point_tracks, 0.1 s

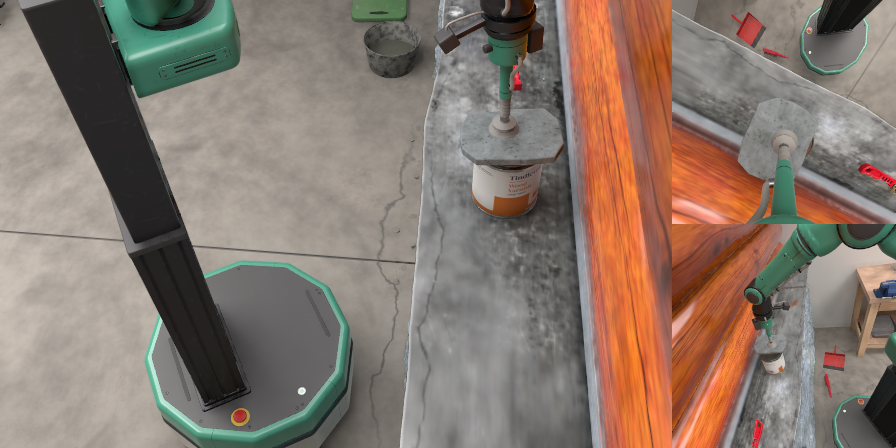R 252 -143 1055, 15 67 73, -38 -64 67, 0. Camera 1907, -7 -62 -78
0: (505.7, 60.3, 0.968)
1: (507.0, 131.1, 1.049)
2: (499.7, 123.7, 1.062)

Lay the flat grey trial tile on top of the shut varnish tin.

0: (507.5, 54.7, 0.982)
1: (508.9, 124.8, 1.063)
2: (501.7, 117.6, 1.076)
